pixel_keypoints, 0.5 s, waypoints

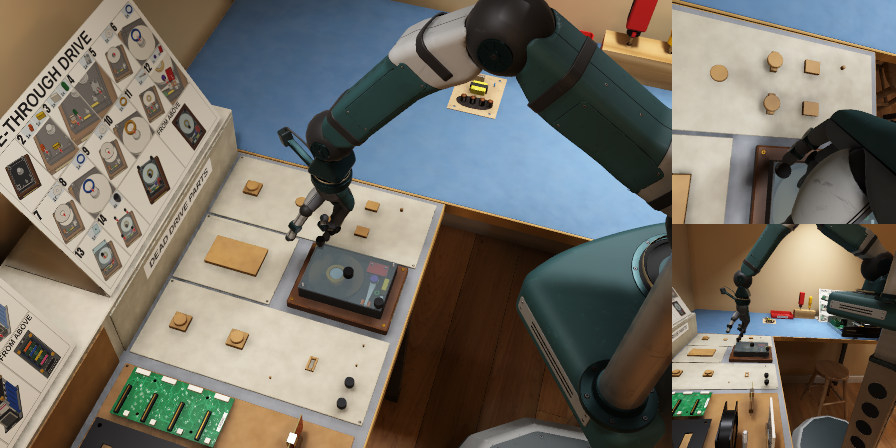R -44 18 1334, -50 76 42, 66 2 75, 49, tips 15 3 124, 16 91 125, 6 44 74. Base. Camera 1145, 0 -62 -79

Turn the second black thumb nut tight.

R516464478461491517489520495t500500500i499489500m500500499 B500500500
